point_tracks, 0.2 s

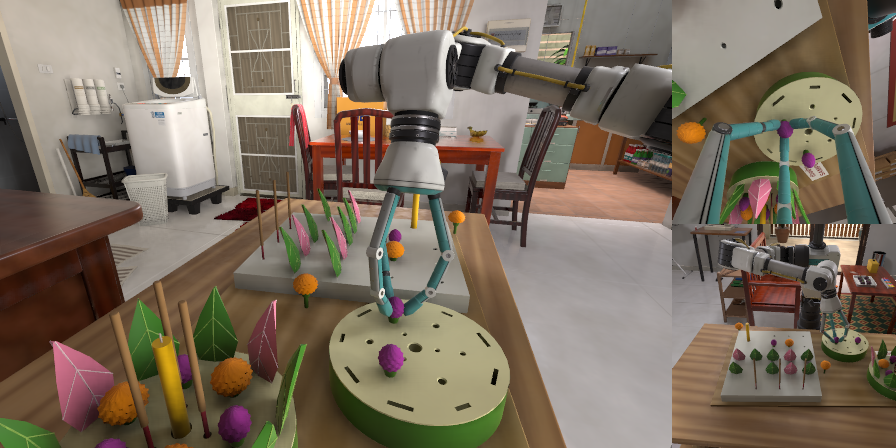R 75 103 437, -9 99 11, 32 13 -94, 17, tips 0 -12 198, 13 9 199, -14 9 199. Camera 1105, 0 -94 -35
0: (404.1, 210.4, 0.424)
1: (386.7, 297.9, 0.455)
2: (400.4, 308.0, 0.420)
3: (0.000, -0.012, 0.198)
4: (0.013, 0.009, 0.199)
5: (-0.014, 0.009, 0.199)

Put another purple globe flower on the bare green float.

0: (403.9, 211.8, 0.425)
1: (389.7, 301.3, 0.447)
2: (397.1, 306.9, 0.429)
3: (0.000, -0.011, 0.198)
4: (0.013, 0.009, 0.200)
5: (-0.014, 0.009, 0.200)
